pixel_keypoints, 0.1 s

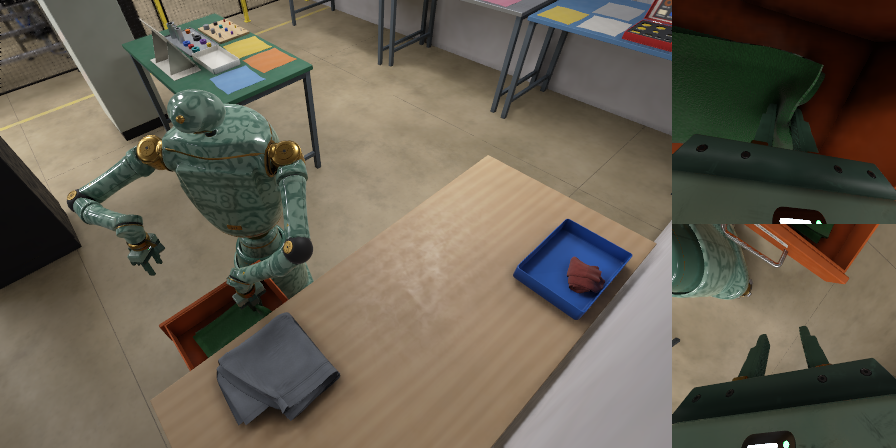R -649 153 1340, 4 70 72, -14 71 -69, 43. L -311 320 1462, 11 62 77, 77 -55 33, 22. Base. Camera 1975, -6 -66 -75

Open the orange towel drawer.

R306529500 L413596503429610504418623504 B500500500
